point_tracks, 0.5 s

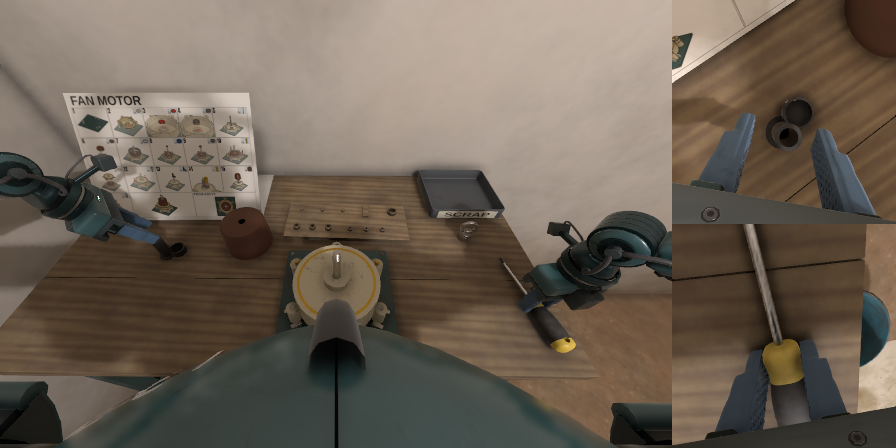R 394 159 493, 1 67 75, 99 -9 7, 25. L -404 14 533, 33 39 86, 67 55 -50, 44. Base. Head 0 49. Camera 491, 0 -66 -75
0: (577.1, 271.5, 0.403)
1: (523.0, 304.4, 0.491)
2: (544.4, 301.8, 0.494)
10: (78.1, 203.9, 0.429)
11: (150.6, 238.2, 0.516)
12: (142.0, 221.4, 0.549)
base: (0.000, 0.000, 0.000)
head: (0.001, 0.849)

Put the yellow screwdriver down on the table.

0: (576.7, 271.6, 0.404)
1: (528.5, 303.7, 0.493)
2: (538.4, 302.5, 0.494)
10: (86.5, 211.7, 0.441)
11: (156.2, 243.8, 0.528)
12: (147.1, 227.1, 0.560)
